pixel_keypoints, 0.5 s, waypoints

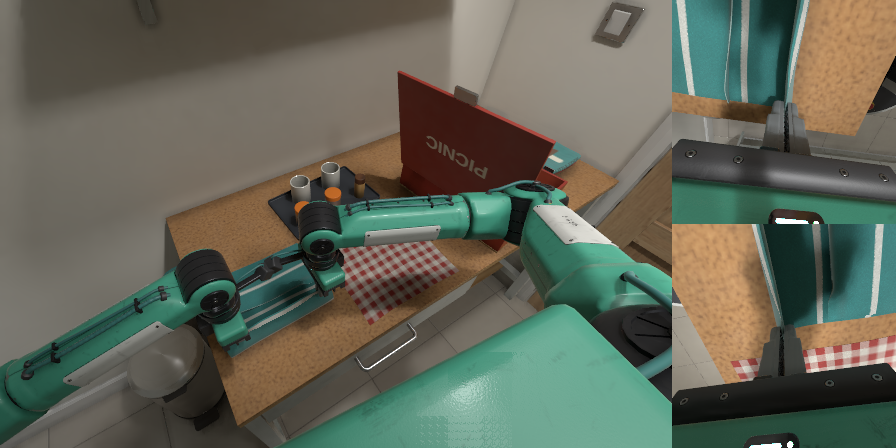R -31 143 691, -2 65 76, -51 -66 55, 3. L -196 221 624, -1 66 75, 50 65 -57, 2. Base. Head -24 48. Camera 681, 0 -67 -75

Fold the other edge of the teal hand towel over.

R458483563468548535465542532 L365544572386610540385603537 E500501
